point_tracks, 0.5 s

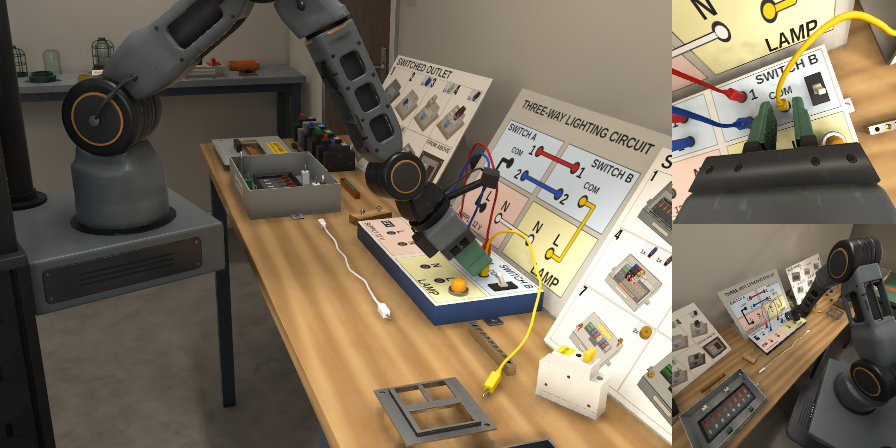R 213 53 1095, 68 66 33, 11 36 -93, 23. Base. Camera 492, 1 -94 -35
0: (424.1, 205.9, 1.055)
1: (469.8, 252.2, 1.114)
2: (477.9, 263.4, 1.075)
base: (0.000, 0.000, 0.000)

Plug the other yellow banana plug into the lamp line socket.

0: (398.1, 180.9, 1.049)
1: (436.4, 229.5, 1.121)
2: (447.7, 239.4, 1.083)
